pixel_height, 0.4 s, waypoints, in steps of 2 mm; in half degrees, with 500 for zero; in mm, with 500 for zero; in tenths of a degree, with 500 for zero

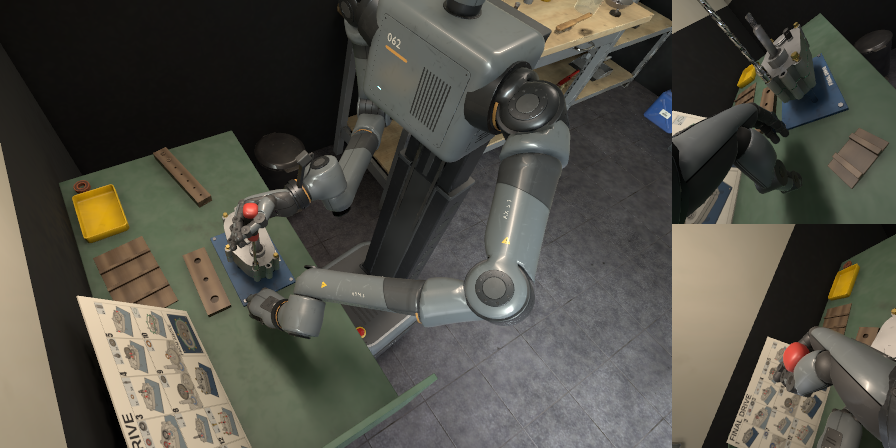R -116 666 417, -32 2 -95, -88 36 31, 0, tips 16 52 119, 23 44 121, 6 46 122, -15 78 121. L -58 927 367, 0 100 0, 79 0 -62, 58, tips 16 -9 124, 27 -84 125, 6 -84 125, -13 -40 67. Base. Camera 1807, 8 82 57, 99 -10 0

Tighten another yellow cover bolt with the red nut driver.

R238238571499499503500t501487504i501511503m500512502r500494500 L271315440500500500501t500500500i501500500m500500500r500500500 B500500500
